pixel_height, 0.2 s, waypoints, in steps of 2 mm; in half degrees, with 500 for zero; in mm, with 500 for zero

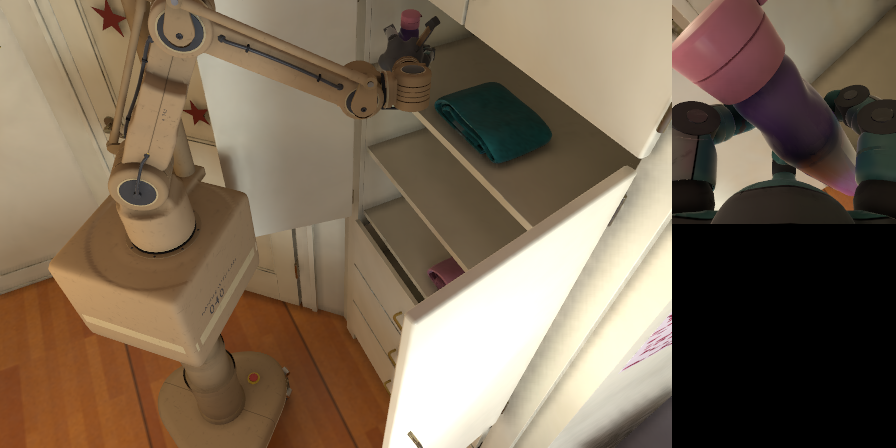R 142 618 1077, 0 20 98, 49 85 -17, 49, tips 0 -31 116, 39 22 119, -25 14 116. Camera 2171, 0 74 67, 100 1 0

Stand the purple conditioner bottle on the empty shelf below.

R386062766501501499486t501512494i468479479m516499491
